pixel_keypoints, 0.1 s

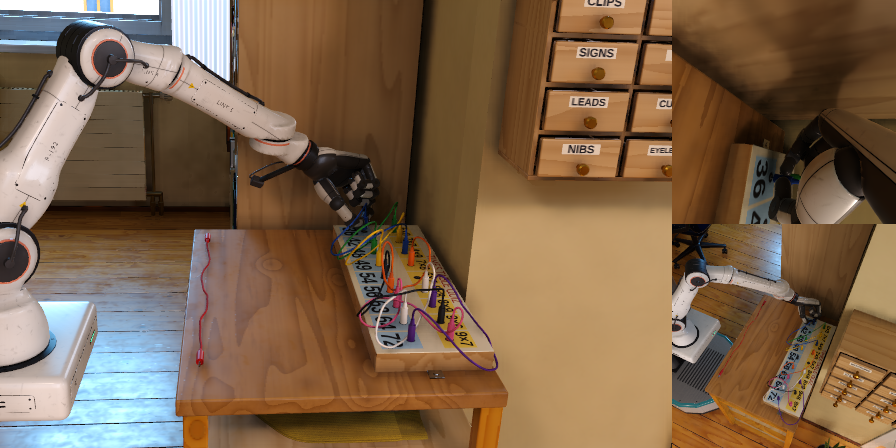R 66 1 1735, 56 83 -3, 47 -29 83, 0, tips 25 53 155, 26 79 157, 9 64 89, -14 61 79, -31 60 72. Base. Camera 1438, 5 -94 -35

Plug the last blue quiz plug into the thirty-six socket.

R498433501528504501532500501t500499500i500501500m500500500r500500500l500500500 B500500500
